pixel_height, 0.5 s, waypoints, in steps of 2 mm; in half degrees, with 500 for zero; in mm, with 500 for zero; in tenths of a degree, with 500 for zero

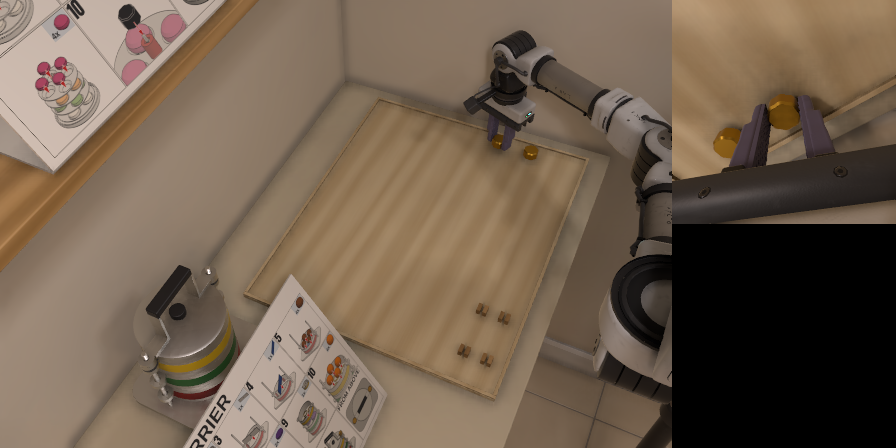R 288 1063 1076, 0 100 0, -65 0 76, 28. Base. Camera 1954, -4 78 63, 100 5 0

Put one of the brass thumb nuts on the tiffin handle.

R476138475500477500473 B500500500
